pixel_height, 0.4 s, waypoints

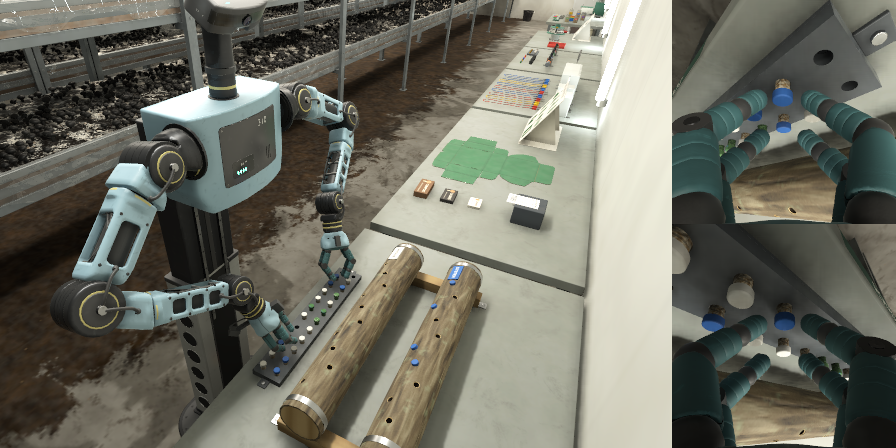R -104 852 758, 48 86 15, -29 0 96, 25, tips 18 -20 131, 19 21 131, -19 20 131, -19 -20 131. L 32 852 1012, 15 87 -48, 96 0 29, 25, tips 19 20 131, 19 -21 131, -19 -20 131, -19 20 131. Base. Camera 898, 2 55 83, 100 -3 0

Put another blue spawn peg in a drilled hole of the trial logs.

R285337043500500500494t500504500i500495500m500496500r500504500 L337274043500500500492t500495500i500506500m500505500r500495500
